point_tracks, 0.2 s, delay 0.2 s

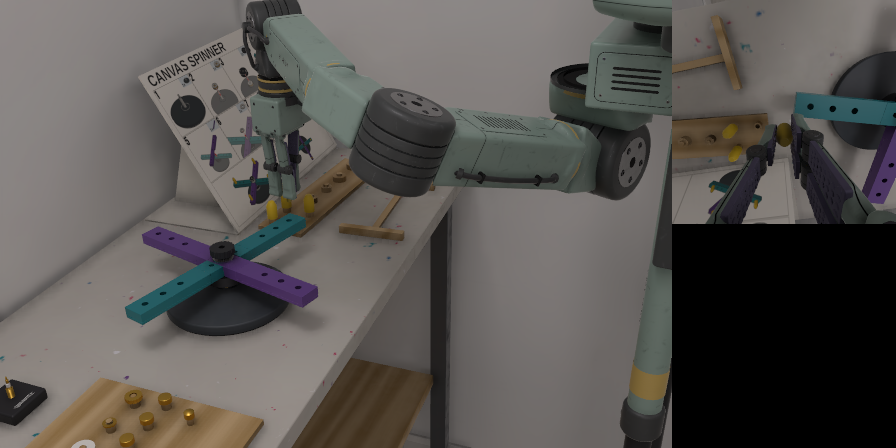R -75 -63 1202, 5 89 45, -54 40 -74, 16. Camera 595, -5 -89 -45
0: (280.6, 108.2, 1.148)
1: (293.4, 178.0, 1.215)
2: (280.0, 186.4, 1.189)

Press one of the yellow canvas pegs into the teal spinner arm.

0: (276.6, 117.1, 1.108)
1: (289.5, 190.0, 1.171)
2: (277.9, 196.3, 1.153)
